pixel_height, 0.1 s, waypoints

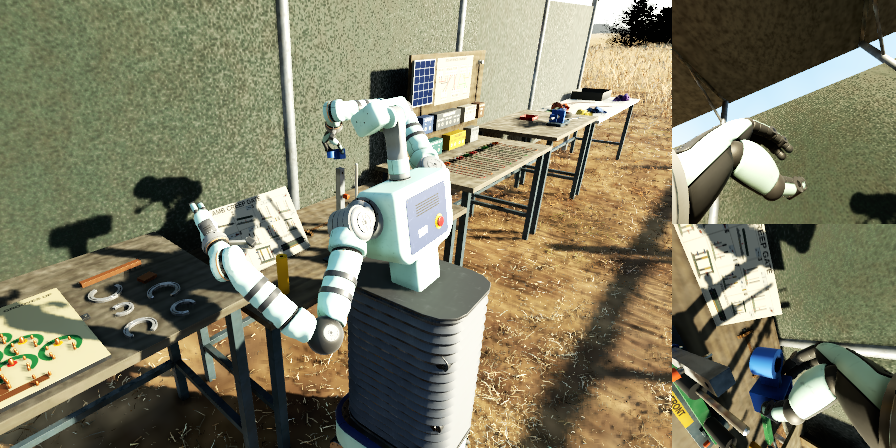R -2 414 1617, 48 83 28, -75 22 63, 30, tips 13 16 105, 20 59 106, 6 59 105. L -365 429 1020, -42 22 88, 41 91 -3, 33, tips 13 -17 104, 20 -62 105, 6 -62 105. Base. Camera 883, -1 41 91, 100 2 0

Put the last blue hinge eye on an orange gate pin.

R337152471501503503486t501517496i499491498m500492498 L201215455499500501501t500501500i500501500 B501500500
